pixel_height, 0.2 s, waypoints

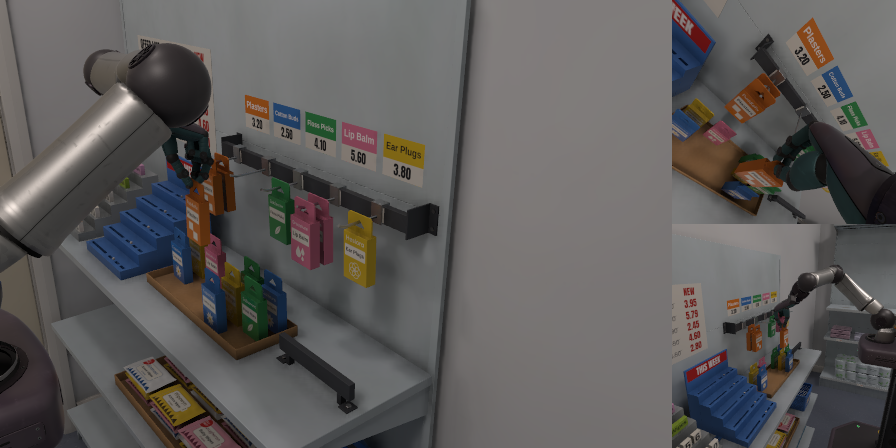R -262 363 1107, 18 97 -18, 77 -3 64, 0, tips 15 40 124, 24 53 126, 7 53 125, -10 42 56, -22 42 51. Base. Camera 642, 0 37 93, 100 -1 0

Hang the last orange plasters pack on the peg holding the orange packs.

R179166289500500500500t502512496i498495498m499494497r500500500l501499501
